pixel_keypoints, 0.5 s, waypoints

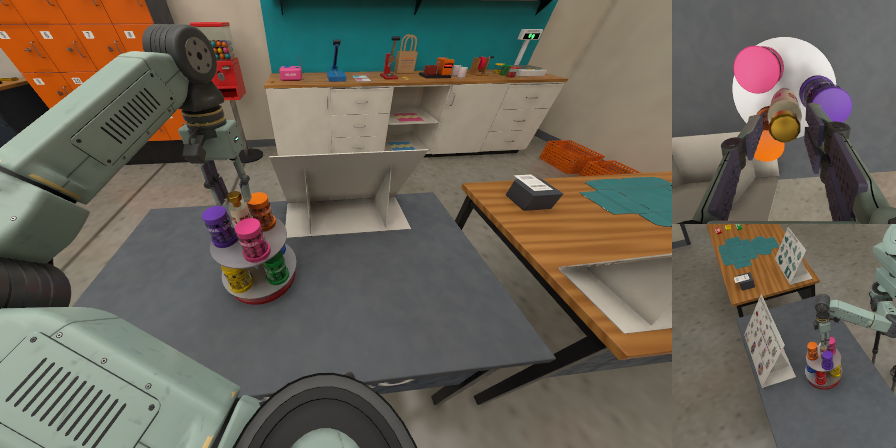R -227 -68 495, 0 74 68, -100 0 0, 44. Base. Camera 1356, 0 -74 -68

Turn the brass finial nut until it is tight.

R370317388419415407368415407 B500500500
